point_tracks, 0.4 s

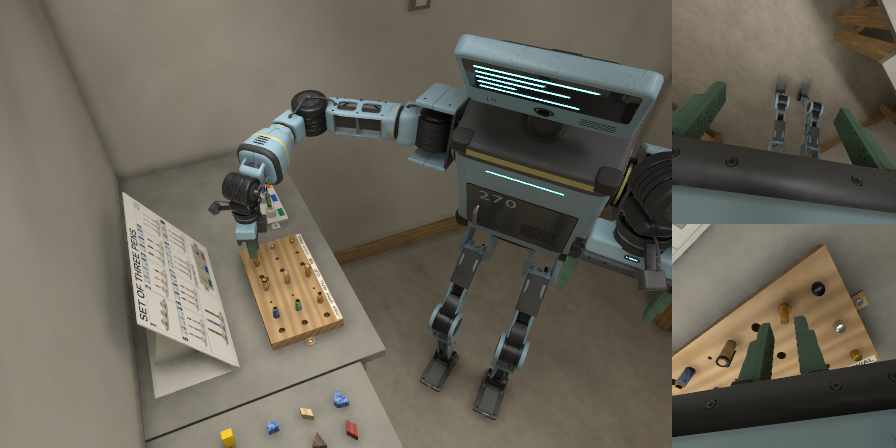R -218 69 1248, 2 73 68, -1 -68 73, 22. L 408 110 712, 2 73 68, -85 -35 39, 110. Base. Camera 988, -2 -73 -68
0: (246.3, 215.5, 1.166)
1: (252.1, 254.8, 1.232)
2: (254.0, 243.3, 1.263)
10: (637.6, 239.6, 0.629)
11: (559.7, 278.5, 0.737)
12: (652.2, 313.6, 0.686)
base: (0.000, 0.000, 0.000)

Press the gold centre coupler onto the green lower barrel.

0: (248.1, 223.5, 1.186)
1: (253.6, 261.8, 1.253)
2: (255.4, 250.3, 1.284)
10: (637.5, 240.1, 0.630)
11: (559.5, 278.8, 0.737)
12: (652.0, 314.0, 0.686)
